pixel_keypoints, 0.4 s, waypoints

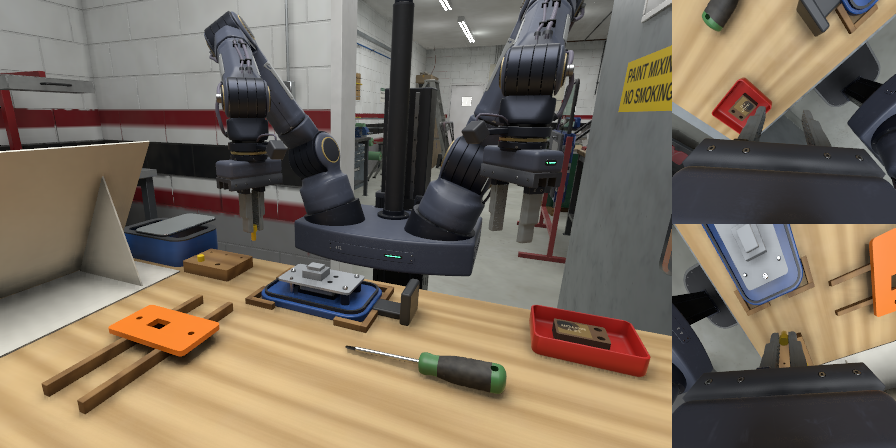R -155 1 708, -1 96 28, -67 20 -71, 12. L 266 7 579, -1 96 28, -28 -27 92, 52. Base. Camera 1198, 1 -96 -28

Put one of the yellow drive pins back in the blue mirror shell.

R498415417501517418495521425 L683386500 B500500500
